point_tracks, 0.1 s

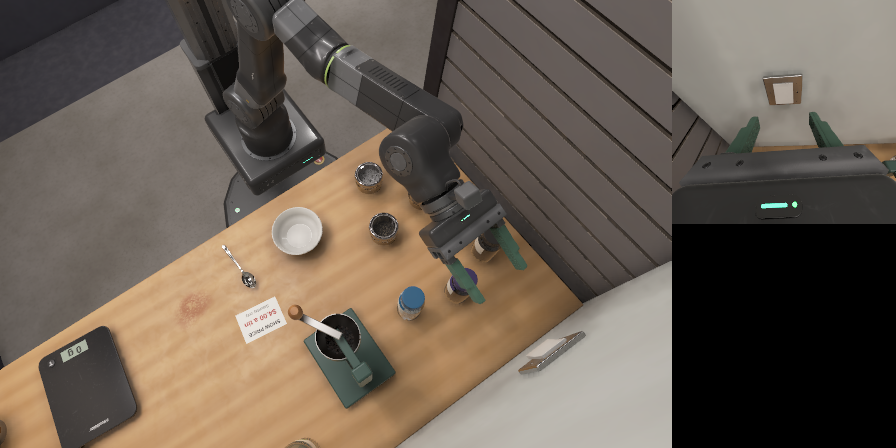R 235 79 664, 57 82 10, -80 57 -17, 71. Camera 1030, -7 -37 -93
0: (451.5, 209.6, 0.652)
1: (519.0, 258.8, 0.672)
2: (472.4, 296.0, 0.656)

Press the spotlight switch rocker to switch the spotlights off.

0: (446.5, 201.1, 0.651)
1: (521.7, 244.7, 0.673)
2: (459.3, 294.1, 0.653)
